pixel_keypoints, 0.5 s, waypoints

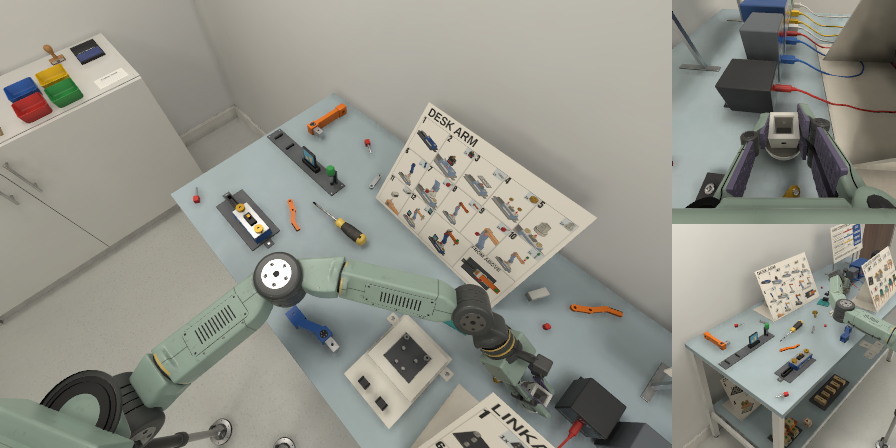R 402 340 634, 63 75 19, -67 66 -34, 32. Base. Camera 795, -5 -50 -86

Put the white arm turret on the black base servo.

R641660440681708443678723458 B500500500
